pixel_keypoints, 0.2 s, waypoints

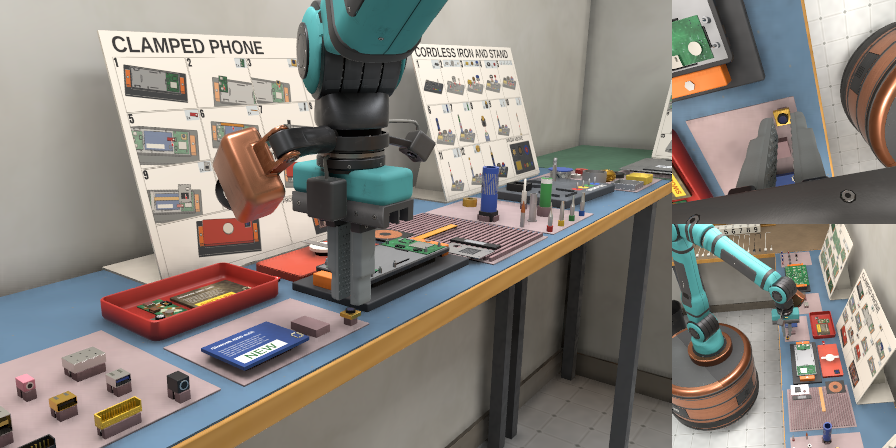R 15 63 617, 1 97 24, 75 16 -64, 13. Camera 248, -1 -97 -24

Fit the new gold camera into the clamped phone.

R513433505500608505526620505
